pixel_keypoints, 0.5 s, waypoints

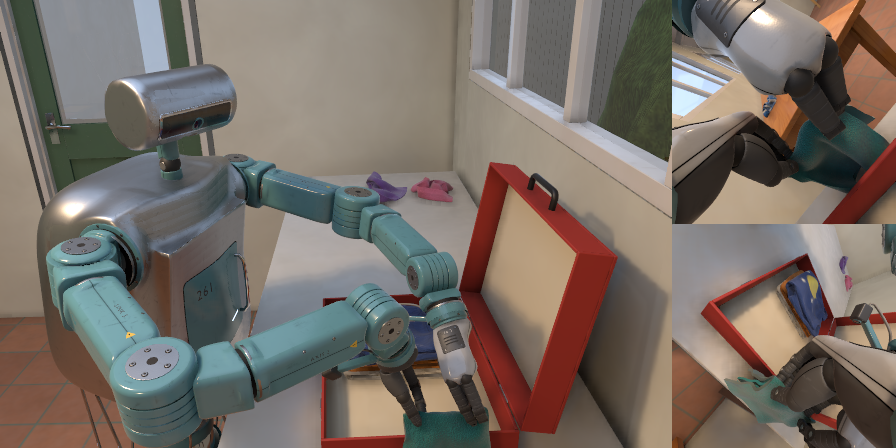R 121 293 851, 37 93 9, 11 -14 98, 4, tips 14 37 124, 19 56 125, 4 57 125. L 210 289 848, 38 90 20, 6 -24 97, 3, tips 18 -39 123, 20 -58 125, 4 -56 124. Base. Camera 749, -5 -92 -38

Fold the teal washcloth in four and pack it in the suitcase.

R560659588586761586586754579t504524490i501485494m501492496 L616662587640751580642759587t500478490i501516494m500506497 B500500500
